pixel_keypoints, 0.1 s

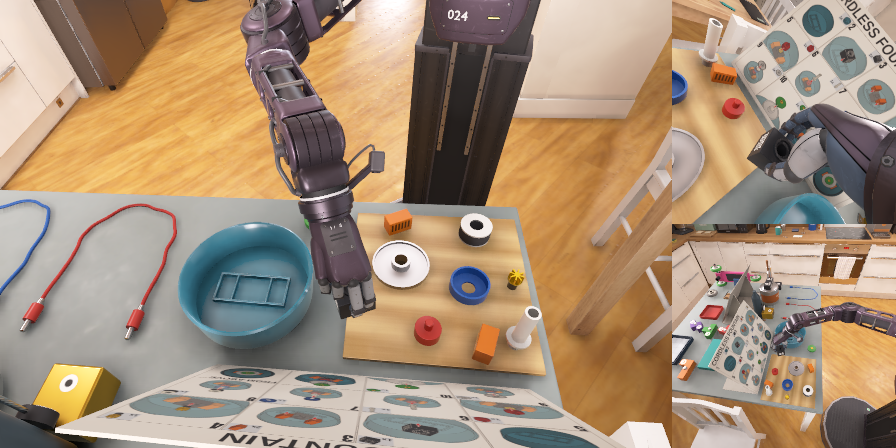R 23 87 556, 6 64 76, 29 72 -63, 36, tips 13 14 105, 20 63 105, 5 62 105, -8 33 51, -17 33 46. Base. Camera 1433, -6 -64 -76

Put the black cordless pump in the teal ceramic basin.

R468485501477555494481594510t503530491i499485496m500485495r500500499l500500498 B500500500
